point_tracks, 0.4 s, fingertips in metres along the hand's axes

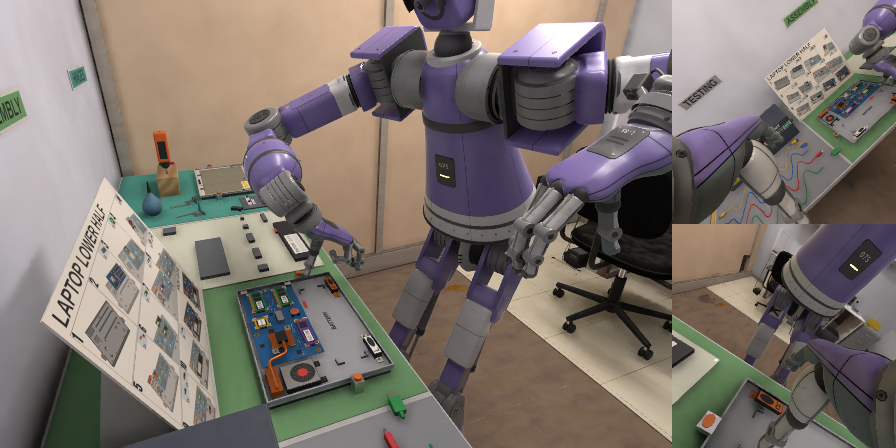R -10 97 892, -2 90 43, 93 -14 33, 96, tips 16 -11 123, 23 102 126, 6 106 125, -10 40 66. L 247 28 434, 1 90 43, 98 -9 17, 96, tips 15 12 123, 21 -106 124, 4 -106 125, -13 -107 122. Base. Camera 528, -1 -90 -43
0: (331.3, 217.9, 0.840)
1: (305.6, 271.7, 0.873)
2: (354.7, 262.4, 0.911)
3 thumb: (0.016, -0.011, 0.123)
4 index: (0.023, 0.102, 0.126)
5 middle: (0.006, 0.106, 0.125)
6 ring: (-0.010, 0.040, 0.066)
10: (593.0, 138.9, 0.383)
11: (609.8, 244.0, 0.444)
12: (514.9, 254.8, 0.425)
13 thumb: (0.015, 0.012, 0.123)
14 index: (0.021, -0.106, 0.124)
15 middle: (0.004, -0.106, 0.125)
16 ring: (-0.013, -0.107, 0.122)
base: (0.000, 0.000, 0.000)

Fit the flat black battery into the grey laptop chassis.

0: (318.5, 200.0, 0.888)
1: (300.5, 250.7, 0.925)
2: (336.6, 244.4, 0.954)
3 thumb: (0.015, 0.007, 0.124)
4 index: (0.023, 0.089, 0.125)
5 middle: (0.006, 0.088, 0.125)
